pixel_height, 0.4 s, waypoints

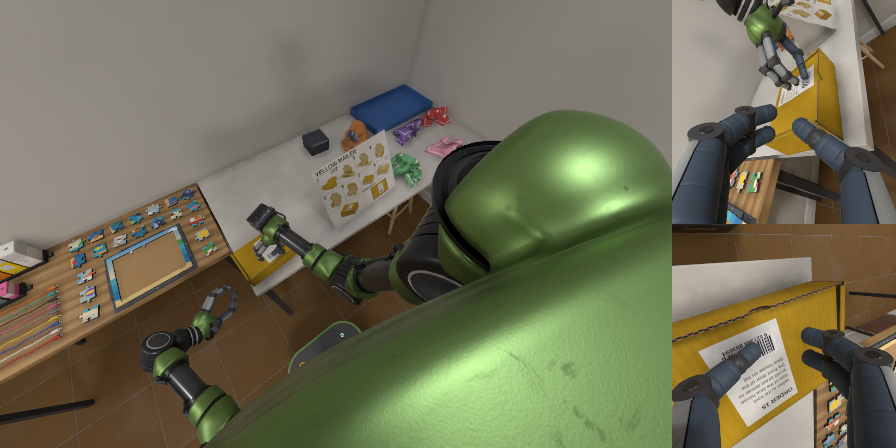R -274 845 353, -41 87 -28, -71 -50 -49, 37, tips 0 -30 147, 12 24 147, -12 24 146. L -365 798 192, 36 19 91, 47 81 -35, 14, tips 0 16 145, 12 -15 146, -12 -15 147. Base. Camera 948, 0 86 50, 100 0 0

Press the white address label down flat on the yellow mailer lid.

R261246100499500500502t500501500i500500500m500500500 L229291150500500500499t500500500i500501500m500500500
